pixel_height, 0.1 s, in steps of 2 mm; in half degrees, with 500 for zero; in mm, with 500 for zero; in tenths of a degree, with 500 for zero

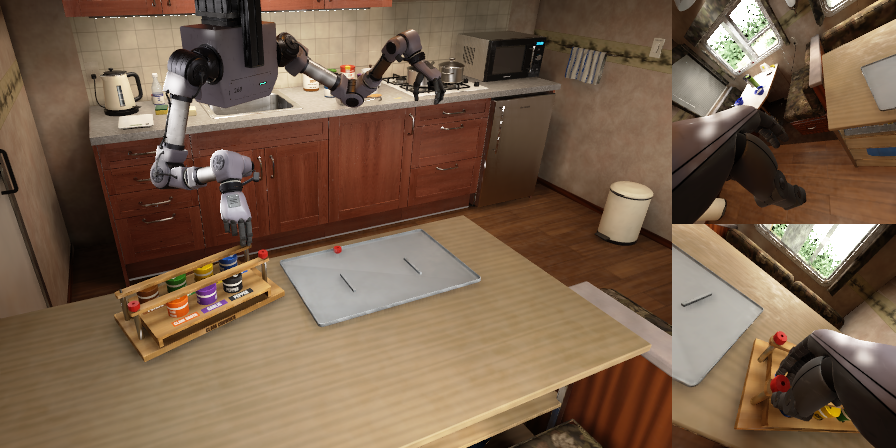R -258 708 1207, 1 100 -1, 34 -1 -94, 17, tips 14 30 124, 22 63 125, 5 61 124, -12 42 56, -27 39 52. L 345 459 1832, 0 100 0, -82 0 57, 66, tips 15 -6 125, 24 -88 125, 5 -87 126, -11 -40 66, -27 -38 59. Base. Camera 1673, 0 48 88, 100 -1 0

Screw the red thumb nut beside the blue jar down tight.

R244238483500556501485t505525491i499487496m500491496r500501500l500501499 L426098607500500500500t500500500i500499500m500500499r500500499l500500500 B500500500
